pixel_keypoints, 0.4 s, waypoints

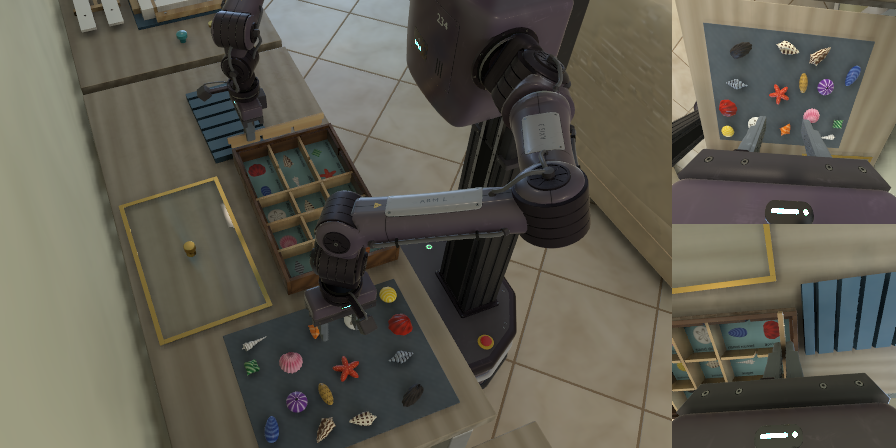R -202 -211 1553, -1 62 78, -37 -73 57, 5. L 7 183 1173, 0 62 78, -93 29 -23, 50. Base. Camera 1198, 0 -62 -79

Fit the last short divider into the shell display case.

R426341491431402493429395490 L504599500485663500521644500 B500500500
